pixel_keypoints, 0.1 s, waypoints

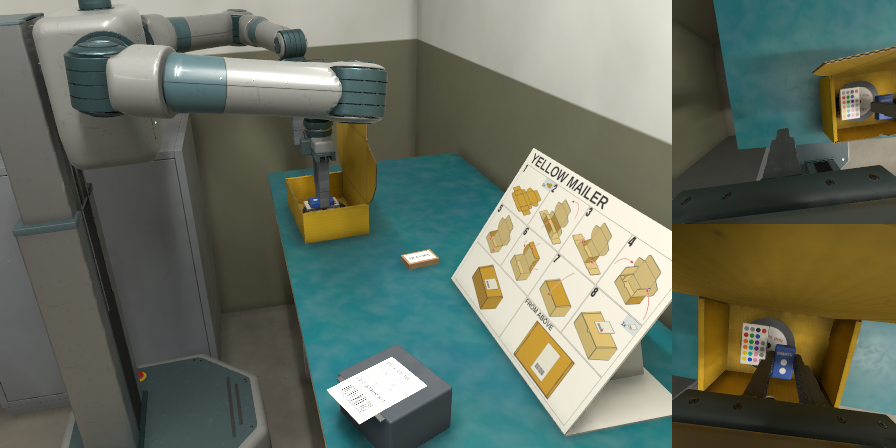R -33 -62 1390, 4 90 43, 24 41 -88, 35. L -106 -235 1569, 5 90 43, 25 41 -88, 0. Base. Camera 612, -5 -90 -44

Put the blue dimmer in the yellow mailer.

R484409508484472504488483512 L458310499462375500461372500 B500500500
